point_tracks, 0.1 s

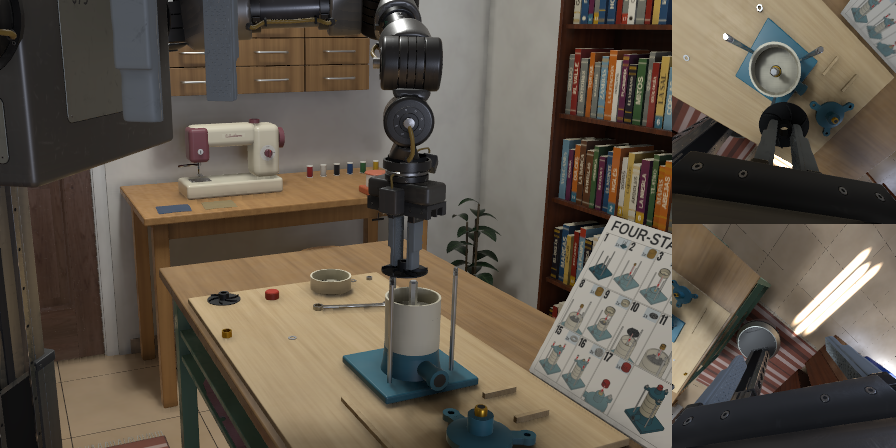R -94 -84 472, 0 97 26, -22 25 -94, 110. L 103 52 1121, 0 97 25, 73 17 -66, 19. Base. Camera 579, 0 -97 -26
0: (175.9, -116.8, 0.441)
1: (223.0, 82.0, 0.533)
2: (137.3, 100.0, 0.410)
10: (405.6, 179.2, 1.091)
11: (414.3, 260.6, 1.108)
12: (393.5, 255.4, 1.134)
base: (0.000, 0.000, 0.000)

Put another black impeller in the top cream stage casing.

0: (175.7, -115.1, 0.441)
1: (222.8, 83.4, 0.533)
2: (137.2, 101.6, 0.411)
10: (412.8, 173.8, 1.135)
11: (420.4, 251.9, 1.155)
12: (400.0, 247.4, 1.177)
